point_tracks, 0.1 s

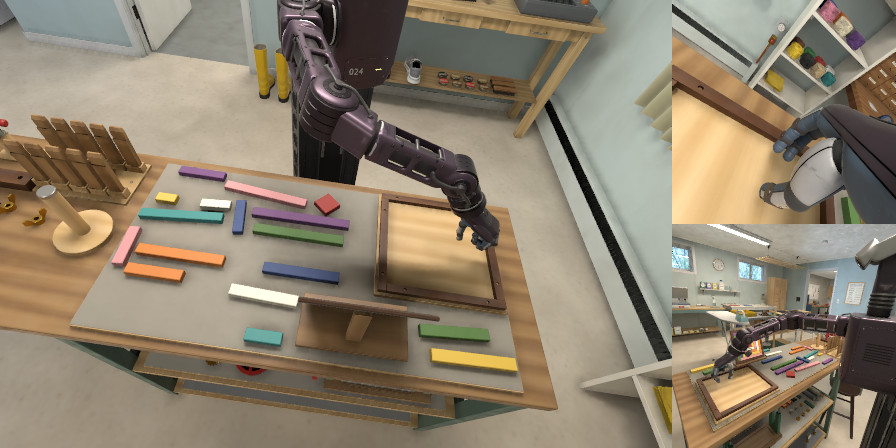R 303 36 730, -9 58 81, 94 32 -13, 31, tips 13 18 105, 20 61 106, 6 61 105, -8 33 56, -18 33 50. Base. Camera 665, 9 -58 -81
0: (495.2, 205.8, 0.633)
1: (458.1, 235.2, 0.733)
2: (480.5, 242.5, 0.727)
3: (0.013, 0.018, 0.105)
4: (0.020, 0.061, 0.106)
5: (0.006, 0.061, 0.105)
6: (-0.008, 0.033, 0.056)
7: (-0.018, 0.033, 0.050)
base: (0.000, 0.000, 0.000)

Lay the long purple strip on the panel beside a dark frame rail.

0: (465.7, 203.0, 0.627)
1: (433.0, 231.5, 0.730)
2: (454.4, 241.9, 0.719)
7: (-0.017, 0.033, 0.050)
